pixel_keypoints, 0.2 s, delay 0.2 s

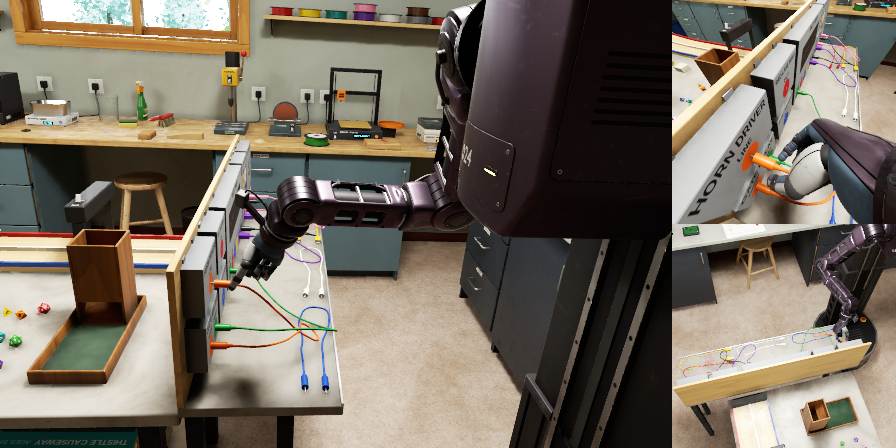R -175 102 855, -56 83 -4, -9 -2 100, 11, tips 13 23 104, 13 56 106, 6 37 61, -8 34 53, -19 33 48. Base. Camera 611, 6 -93 -38

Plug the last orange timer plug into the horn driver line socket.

R438502501399588505400585496t500505500i500494500m500500501r500500502l501499501 B500500500
